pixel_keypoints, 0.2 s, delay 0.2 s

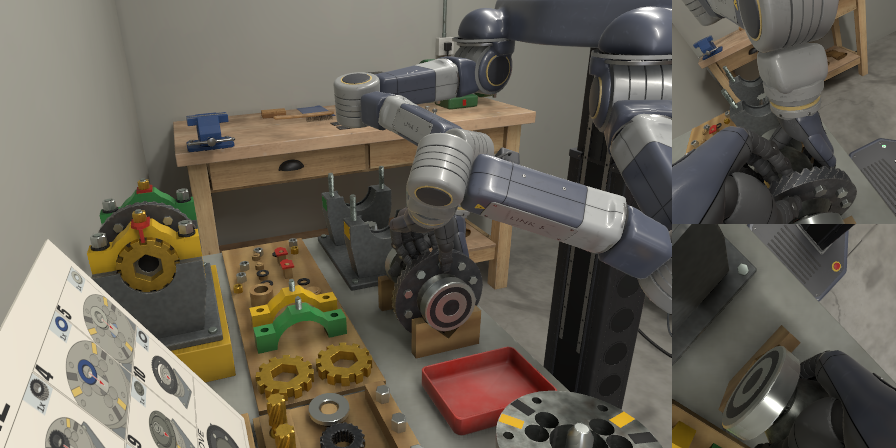R 127 100 888, -70 71 -5, 62 64 45, 56, tips 19 10 126, 23 80 128, 3 81 127, -17 83 125, -32 96 107. L 159 56 806, 28 82 50, 29 42 -86, 10, tips 17 -34 123, 23 -60 123, 4 -60 123, -13 -59 119, -28 -59 109. Base. Camera 505, -5 -92 -39

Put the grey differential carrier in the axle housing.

R623490485565551488585584477t498529498i497486499m501489497r502486499l503491503 L587436490605542498599533487t503470485i499510496m501511495r501509496l503509497
